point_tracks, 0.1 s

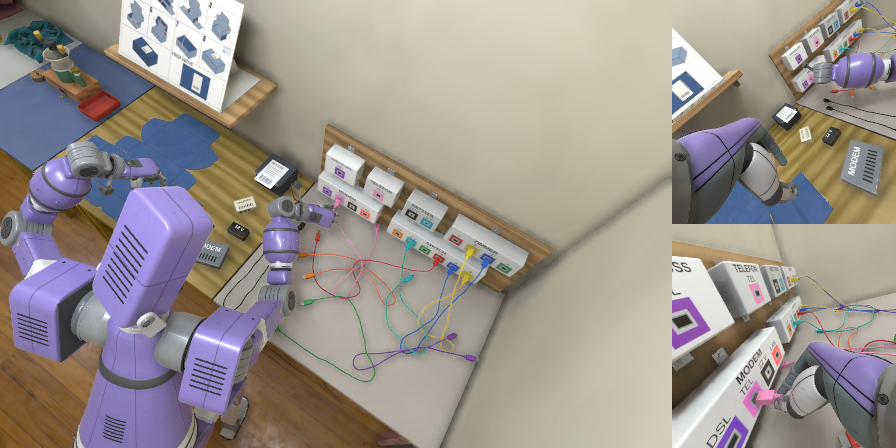R -8 -55 1385, 36 -24 90, 83 52 -20, 0, tips 15 39 124, 16 55 126, 6 43 68, -10 40 60. L -536 -100 1145, -9 50 86, -77 51 -38, 15, tips 15 -25 124, 15 -68 125, 6 -43 75, -10 -40 67. Base. Camera 1251, 10 -50 -86
0: (319.2, 215.0, 1.276)
1: (330.4, 206.2, 1.387)
2: (335.1, 209.0, 1.383)
3: (0.015, 0.039, 0.124)
4: (0.016, 0.055, 0.126)
5: (0.006, 0.043, 0.068)
6: (-0.010, 0.040, 0.060)
10: (139.0, 163.1, 1.042)
11: (147.0, 191.9, 1.138)
12: (158.4, 186.2, 1.152)
13: (0.015, -0.025, 0.124)
14: (0.015, -0.068, 0.125)
15: (0.006, -0.043, 0.075)
16: (-0.010, -0.040, 0.067)
base: (0.000, 0.000, 0.000)

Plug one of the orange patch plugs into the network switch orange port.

0: (318.7, 214.1, 1.277)
1: (329.9, 205.4, 1.387)
2: (334.6, 208.2, 1.383)
3: (0.019, 0.068, 0.111)
4: (0.022, 0.027, 0.111)
5: (0.006, 0.043, 0.065)
6: (-0.010, 0.041, 0.057)
10: (139.0, 163.1, 1.042)
11: (146.9, 191.9, 1.138)
12: (158.5, 186.1, 1.152)
13: (0.015, -0.025, 0.125)
14: (0.016, -0.068, 0.126)
15: (0.006, -0.043, 0.074)
